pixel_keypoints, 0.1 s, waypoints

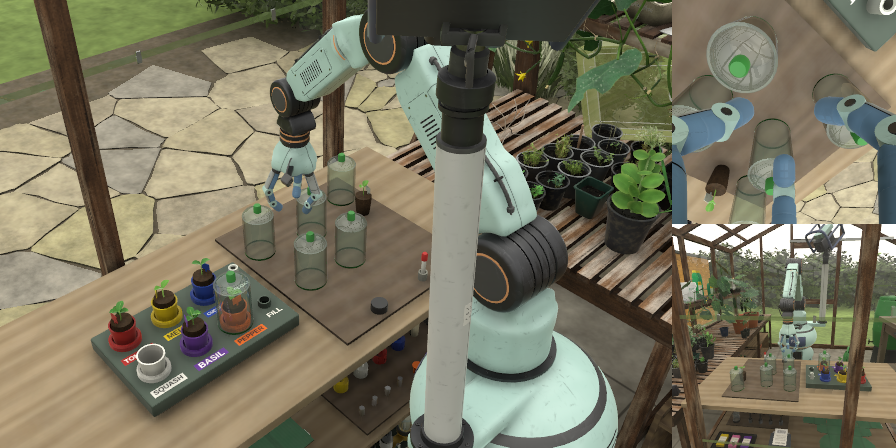R -89 -48 1514, -5 79 62, -80 -40 45, 50, tips 0 -33 147, 29 17 147, -29 17 147. Base. Camera 1076, 1 -80 -60

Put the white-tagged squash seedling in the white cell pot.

R488376551497454550475437548t500502500i500500500m500500500 B500500500
